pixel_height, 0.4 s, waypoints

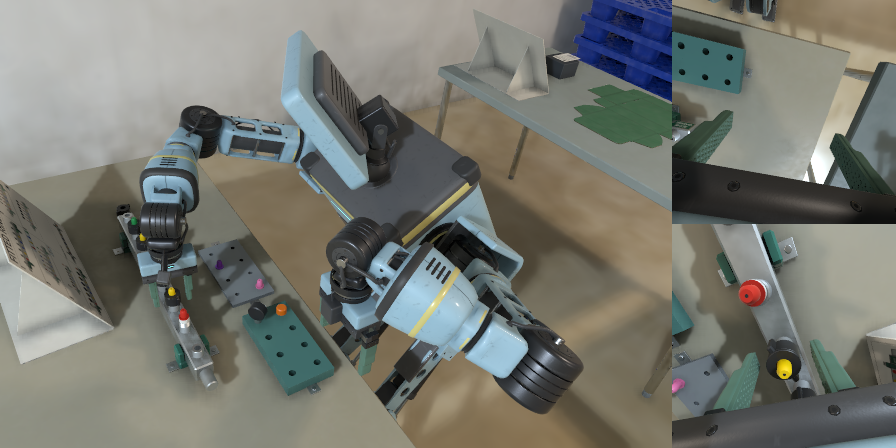R -285 897 889, 1 100 0, -92 1 -40, 58. L 73 737 646, 0 100 0, 52 -1 -85, 110. Base. Camera 994, 5 60 80, 100 -8 0

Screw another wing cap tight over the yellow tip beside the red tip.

R172296096500406499469 L344341257 B500500500
